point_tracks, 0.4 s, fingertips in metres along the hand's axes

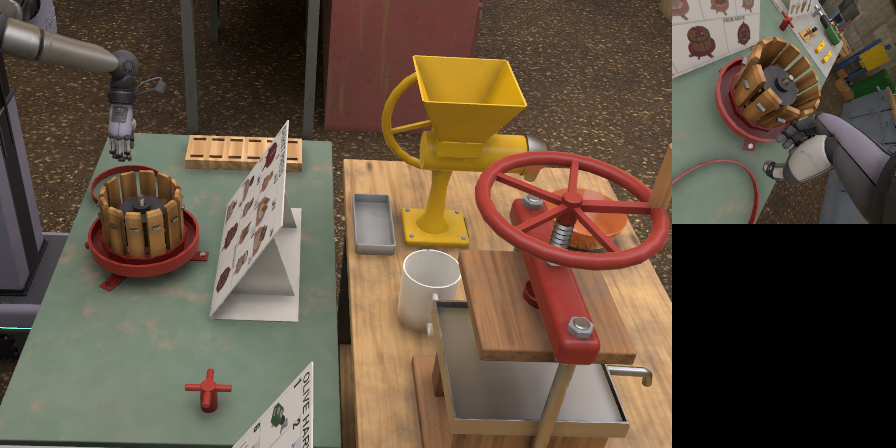R -492 -174 1883, -5 66 75, -6 75 -66, 29, tips 13 19 104, 18 61 105, 4 62 105, -10 60 102. Base. Camera 1225, 6 -79 -60
0: (120.6, 111.1, 1.793)
1: (130.5, 142.5, 1.900)
2: (125.7, 156.9, 1.867)
3 thumb: (0.013, 0.019, 0.104)
4 index: (0.018, 0.061, 0.105)
5 middle: (0.004, 0.062, 0.105)
6 ring: (-0.010, 0.060, 0.102)
base: (0.000, 0.000, 0.000)

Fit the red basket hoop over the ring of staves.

0: (104.6, 152.5, 1.869)
1: (114.8, 180.9, 1.973)
2: (111.0, 192.1, 1.950)
3 thumb: (0.013, 0.025, 0.103)
4 index: (0.018, 0.056, 0.105)
5 middle: (0.004, 0.060, 0.105)
6 ring: (-0.010, 0.059, 0.102)
